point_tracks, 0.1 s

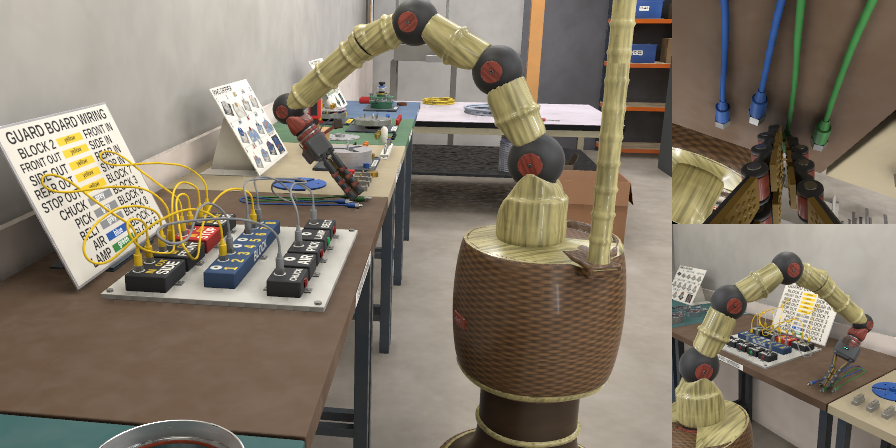R 47 -88 1942, 62 78 5, -10 1 100, 2. Base. Camera 1322, 1 -96 -27
0: (324.4, 154.6, 1.936)
1: (353.1, 189.7, 1.931)
2: (352.0, 190.2, 1.953)
base: (0.000, 0.000, 0.000)

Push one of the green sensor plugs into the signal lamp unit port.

0: (325.6, 151.1, 1.934)
1: (354.8, 186.0, 1.918)
2: (352.8, 187.0, 1.962)
